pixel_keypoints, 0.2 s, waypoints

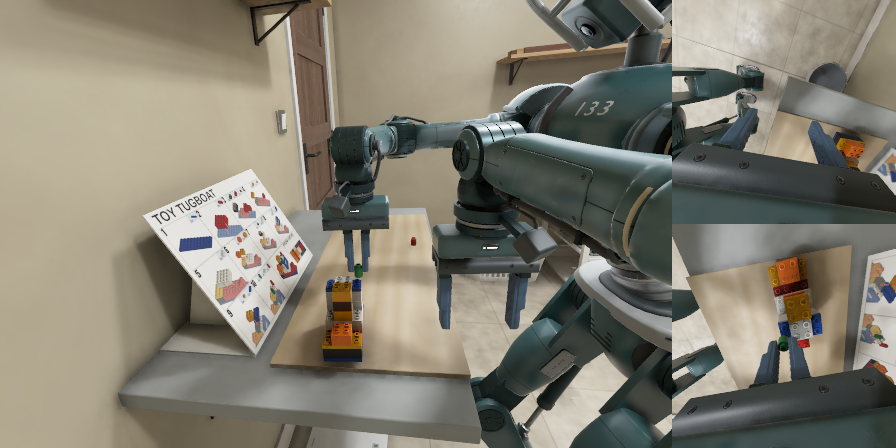R 40 72 603, 7 94 32, -99 3 11, 14. L 182 119 429, 7 95 31, -99 4 12, 72. Base. Camera 401, -7 -94 -32

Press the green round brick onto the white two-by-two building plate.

R516466504527561504513562503 L646507498603637500677637500 B500500500
